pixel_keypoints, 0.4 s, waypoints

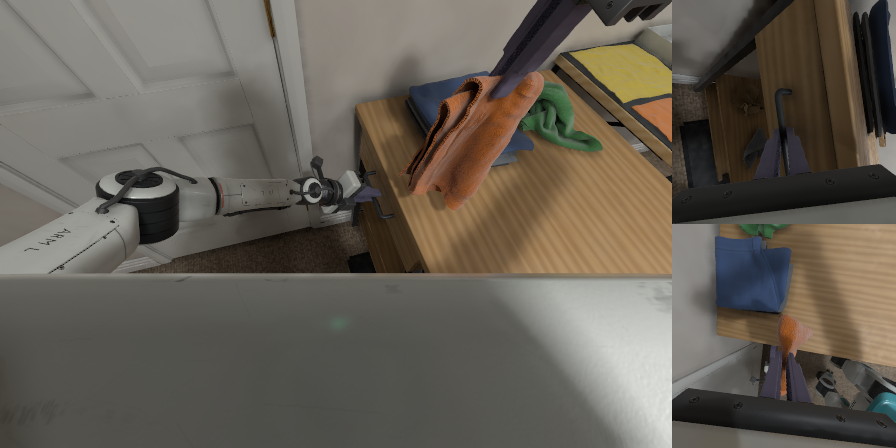R 223 -192 338, -4 30 95, 24 93 -28, 8. L 113 -87 746, 70 -5 71, 60 -50 -63, 12. Base. Head 0 63. Camera 1322, 0 -45 -89

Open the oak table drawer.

R751130500659277498667297501 L503454498533454501528460494 B500500499 E500500
